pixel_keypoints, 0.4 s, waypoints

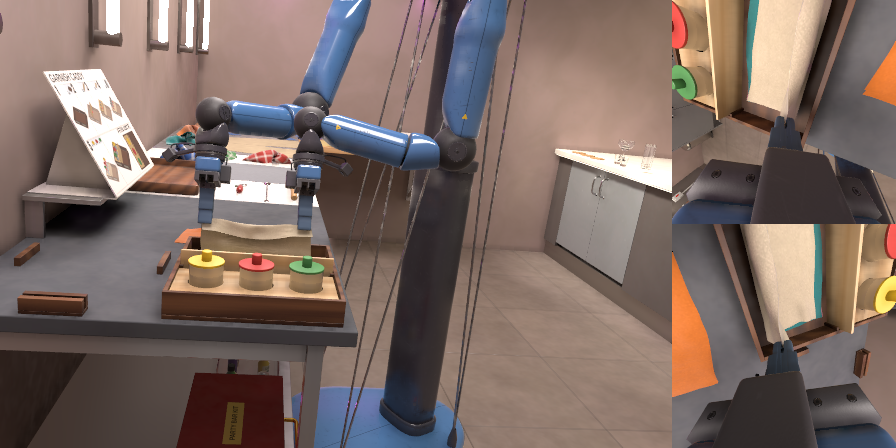R -276 -13 1229, -6 99 -8, 13 -7 -99, 2. L -69 2 1256, -6 99 -9, -14 8 99, 2. Base. Camera 1286, 10 -96 -26

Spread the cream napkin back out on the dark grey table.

R374415485370500486368499481 L472427482468511484469510479 B500500500
